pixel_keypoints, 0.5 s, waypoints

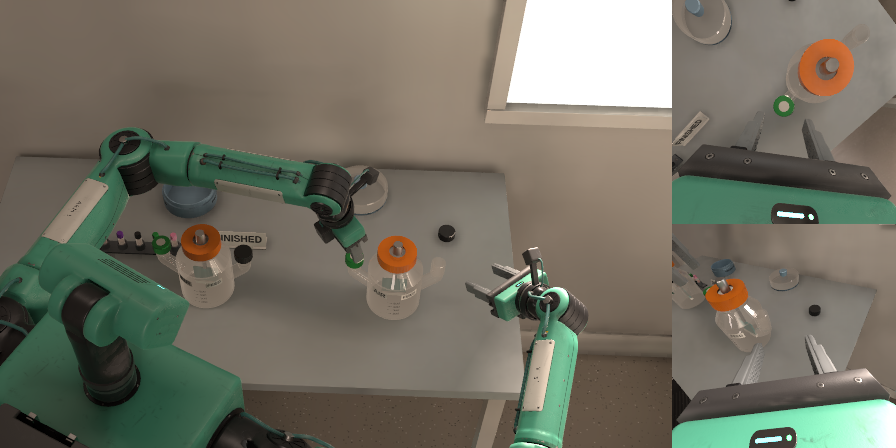R 287 105 1850, -52 -24 82, 80 -47 37, 58. L 24 40 1845, 18 48 86, 54 68 -50, 54. Base. Camera 1641, 1 -63 -77

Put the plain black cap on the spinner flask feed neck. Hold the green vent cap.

R692551520650554533685532524 L474528498516562500490527499 B500500500
